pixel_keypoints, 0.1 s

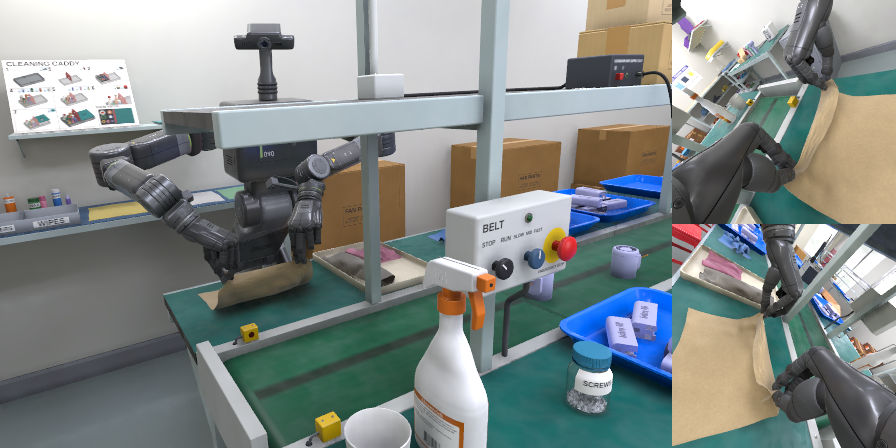R -238 114 1011, 11 96 27, 99 -10 -6, 0, tips 16 39 123, 24 51 126, 5 41 122, -10 43 56, -22 42 51. L -83 81 1098, 4 98 20, 16 -21 97, 0, tips 15 -37 126, 23 -48 125, 7 -50 126, -10 -43 56, -22 -42 51. Base. Camera 461, -5 -96 -27

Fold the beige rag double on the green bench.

R379494515385572515393570515t500513496i497490496m500498498r500500500l500500500 L459473512462545515460549509t502478491i498508496m498510494r500500500l500500500 B500500500
